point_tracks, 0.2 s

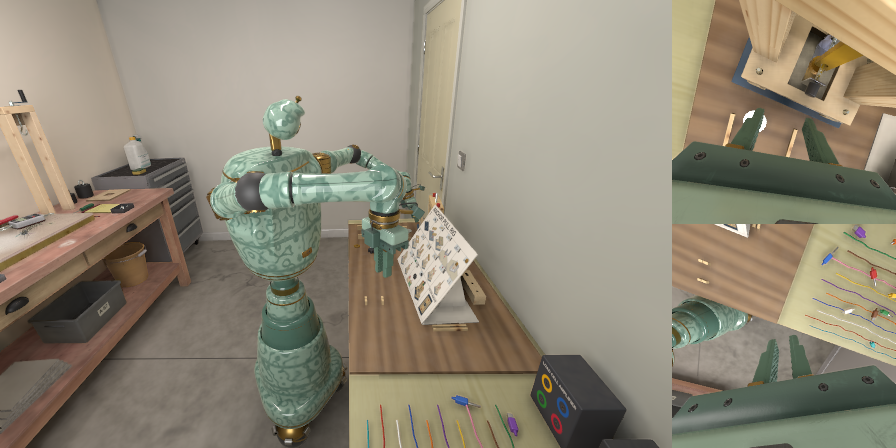R 114 108 746, 5 91 41, 53 33 -78, 17. L 410 -32 1617, 37 87 33, 3 34 -94, 55. Base. Camera 765, -5 -91 -41
0: (383.2, 222.6, 0.696)
1: (377.5, 264.9, 0.760)
2: (387.6, 271.7, 0.732)
10: (407.1, 196.0, 1.578)
11: (415.9, 219.1, 1.582)
12: (412.0, 214.5, 1.653)
base: (0.000, 0.000, 0.000)

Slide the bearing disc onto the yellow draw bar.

0: (383.4, 222.7, 0.696)
1: (377.7, 265.0, 0.760)
2: (387.8, 271.8, 0.732)
10: (407.6, 198.1, 1.602)
11: (413.4, 221.6, 1.614)
12: (406.5, 217.1, 1.681)
